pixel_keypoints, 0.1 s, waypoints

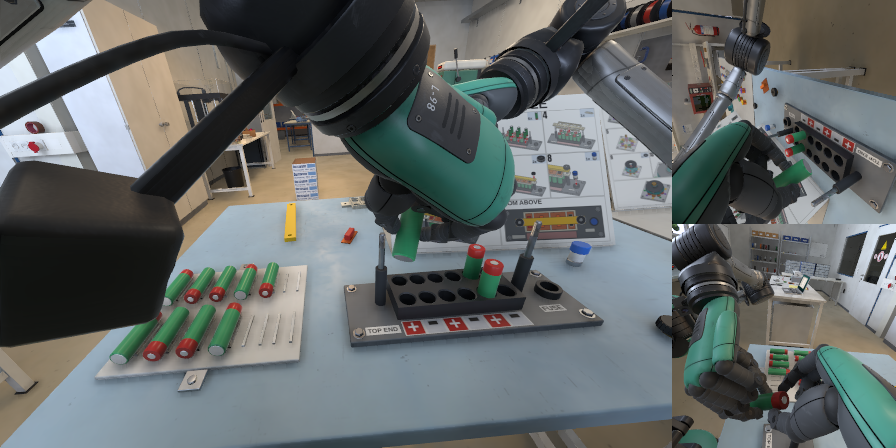R 81 -29 235, -28 96 -6, -95 -27 15, 10, tips 15 30 125, 15 65 126, 6 44 74, -10 40 66, -22 39 59. L 69 4 218, 6 32 94, -96 -25 15, 7, tips 16 -31 124, 16 -60 125, 7 -45 63, -10 -43 56, -22 -41 51. Base. Head 9 4. Camera 268, -6 -90 -44

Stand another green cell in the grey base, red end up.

R611286500591458503571451497t500512496i501487496m500500499r500499499l501500498 L639376500564500497585508502t504471489i504526488m500500500r500500500l500500500 B500500500 E500501
